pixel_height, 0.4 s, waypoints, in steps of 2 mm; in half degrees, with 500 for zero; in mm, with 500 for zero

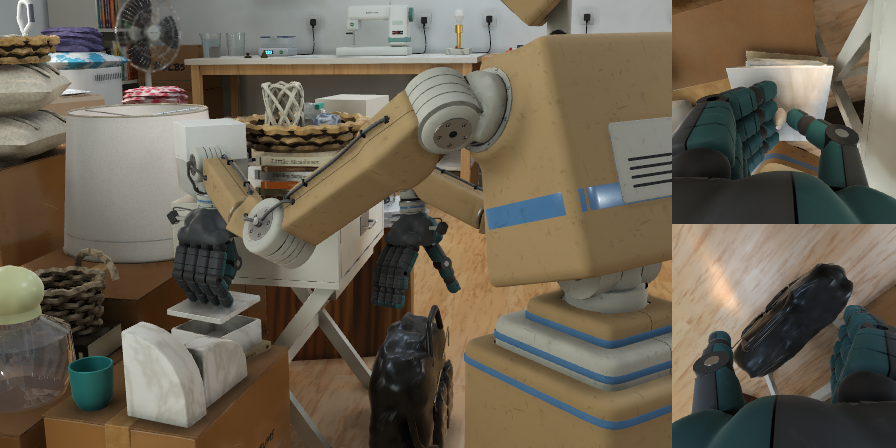R 185 582 1851, 9 99 -14, -86 0 -51, 156, tips 0 -96 181, 43 93 184, 14 93 184, -14 93 184, -43 93 184. L -256 518 1664, -1 100 0, 48 0 88, 10, tips 0 17 176, 43 -20 182, 14 -20 182, -14 -20 182, -43 -20 182. Camera 982, 0 22 97, 100 2 0

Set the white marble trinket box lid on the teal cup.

R419289200 L150298239496496502490t500483493i500509497m500510497r500508497l500509497
